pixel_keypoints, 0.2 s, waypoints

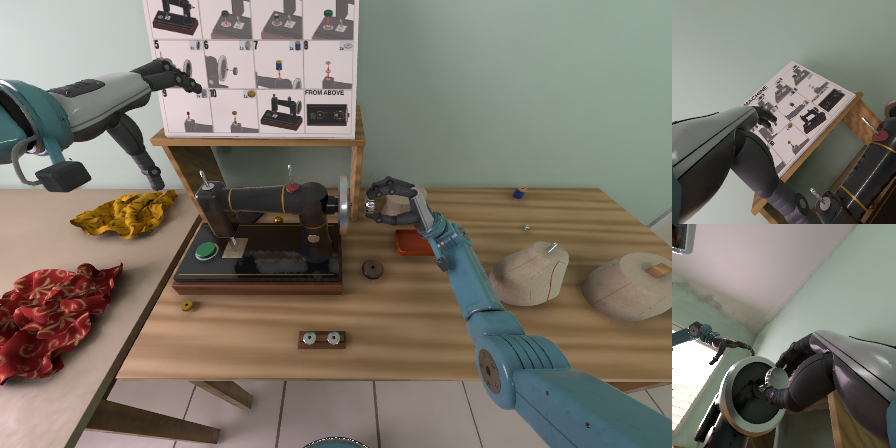R 77 -41 504, -100 0 0, 0 -86 -52, 30, tips 16 24 124, 24 69 125, 6 68 125. L -236 -131 367, 18 17 97, -26 96 -12, 96, tips 15 32 111, 21 -124 111, 4 -125 112. Base. Head 0 46. Camera 539, 0 -70 -72

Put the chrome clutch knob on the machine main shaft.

R583469500526481493527457508t501517496i499491498m500493497 L252280500332423499357319500t500500500i500499499 B500501500
